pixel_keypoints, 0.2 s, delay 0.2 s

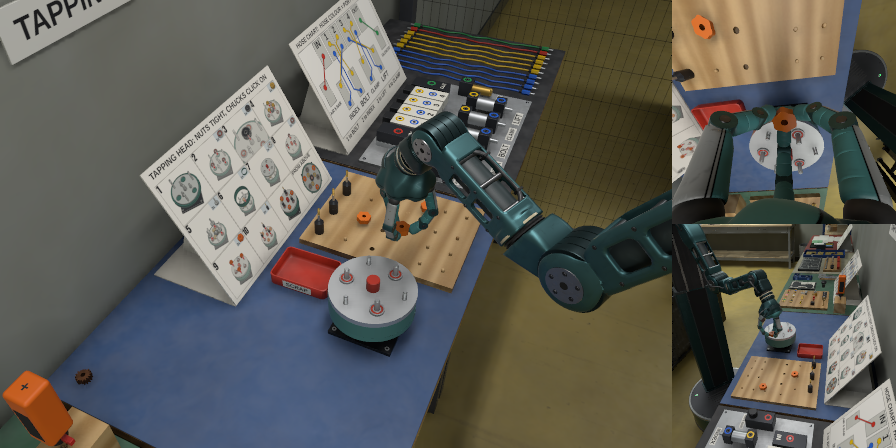R 117 5 1048, 0 73 68, 48 60 -64, 24, tips 0 -20 152, 18 10 152, -17 10 152. Base. Camera 846, -1 -73 -68

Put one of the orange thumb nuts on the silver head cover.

R535461430527535430537550440t500508496i490494495m511493494 B500500500
